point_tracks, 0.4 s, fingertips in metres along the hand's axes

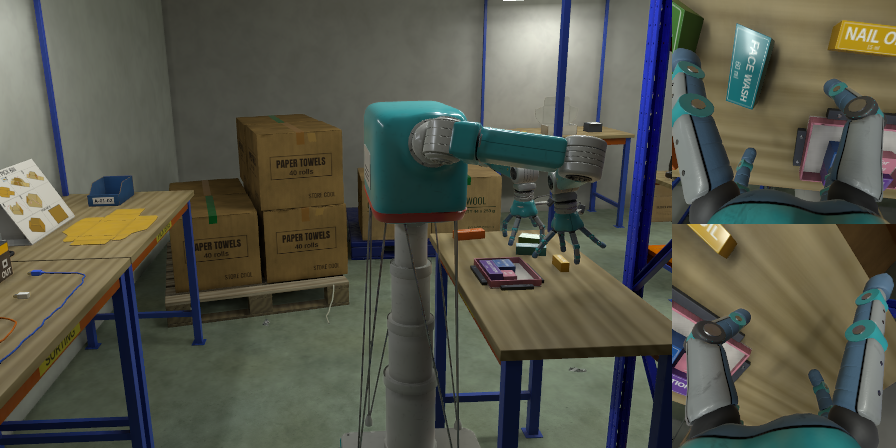R 657 85 1733, 17 95 25, -2 26 -97, 94, tips 0 -54 123, 93 0 111, 0 54 123, -96 0 108. L 600 40 1979, 8 94 32, 77 15 -63, 108, tips 0 61 123, 94 0 110, 0 -60 124, -93 0 112. Base. Camera 660, -3 -96 -27
0: (565.3, 212.3, 1.703)
1: (561.9, 247.2, 1.788)
2: (576.0, 259.5, 1.678)
3 thumb: (0.000, -0.054, 0.123)
4 index: (0.093, 0.000, 0.111)
5 middle: (0.000, 0.054, 0.123)
6 ring: (-0.096, 0.000, 0.108)
10: (522.7, 199.9, 1.940)
11: (541.5, 238.9, 1.939)
12: (503.5, 232.5, 2.019)
13 thumb: (0.000, 0.061, 0.123)
14 index: (0.094, 0.000, 0.110)
15 middle: (0.000, -0.060, 0.124)
16 ring: (-0.093, 0.000, 0.112)
base: (0.000, 0.000, 0.000)

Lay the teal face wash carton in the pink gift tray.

0: (565.2, 212.3, 1.703)
1: (561.9, 247.2, 1.788)
2: (576.0, 259.5, 1.678)
4 index: (0.097, 0.000, 0.108)
10: (530.2, 197.9, 1.977)
11: (549.3, 234.1, 1.996)
12: (508.7, 230.7, 2.046)
14 index: (0.096, 0.000, 0.108)
15 middle: (0.000, -0.061, 0.123)
16 ring: (-0.096, 0.000, 0.108)
